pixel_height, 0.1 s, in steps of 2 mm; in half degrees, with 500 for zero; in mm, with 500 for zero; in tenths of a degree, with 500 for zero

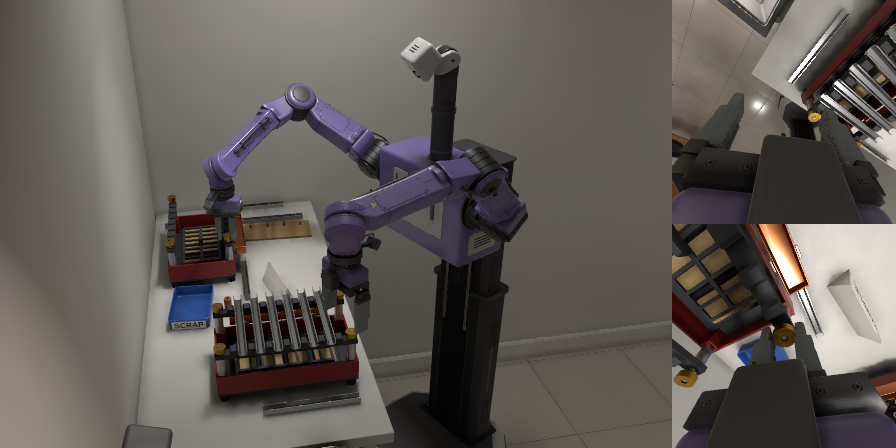R -324 940 1747, 1 100 -1, 100 -1 -10, 27. L 11 812 1162, 0 100 0, -59 0 81, 94. Base. Camera 1975, 0 46 89, 100 1 0

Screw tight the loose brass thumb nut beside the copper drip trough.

R227234517501550500473 L345314581500500500500
